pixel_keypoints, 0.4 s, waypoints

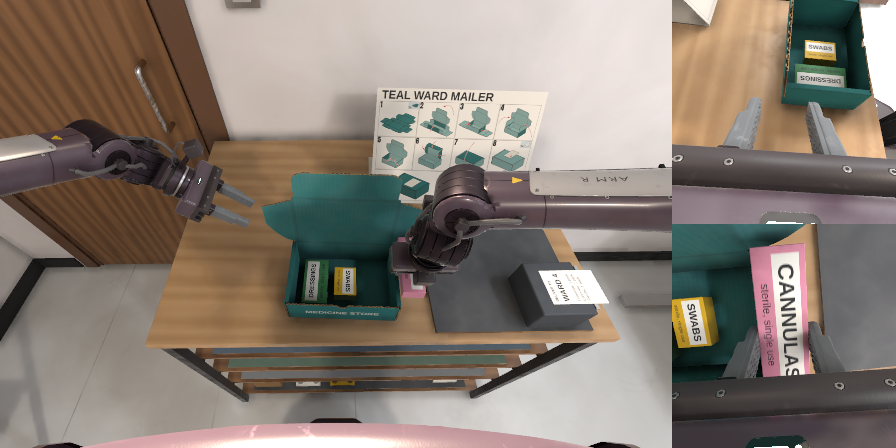R 155 95 648, 2 35 94, 100 2 -2, 44. L -189 -26 658, 77 41 50, -3 80 -61, 44. Base. Head 0 53. Camera 689, 0 -60 -80

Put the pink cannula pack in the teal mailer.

R544540521524563517551564517 L351441501405499500411464500 B500500500 E499499
